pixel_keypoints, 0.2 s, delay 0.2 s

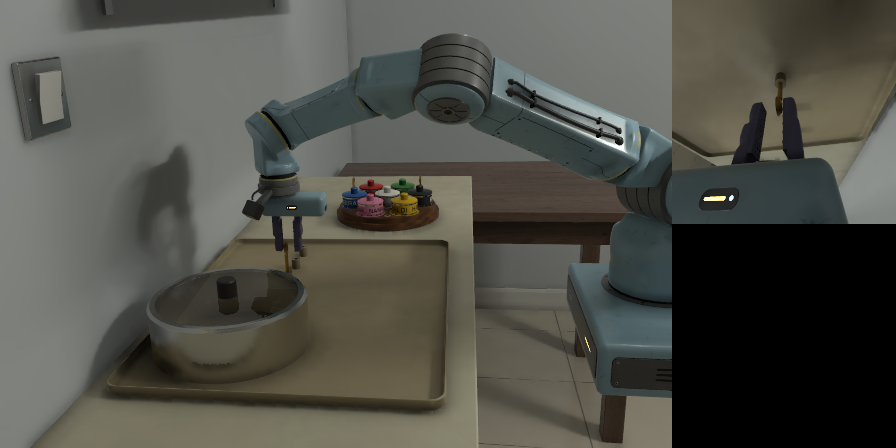R -91 33 1175, 4 96 29, -99 -1 17, 21. Base. Camera 457, -5 -95 -30

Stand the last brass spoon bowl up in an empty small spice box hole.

R442432502459533502436533502 B500500500
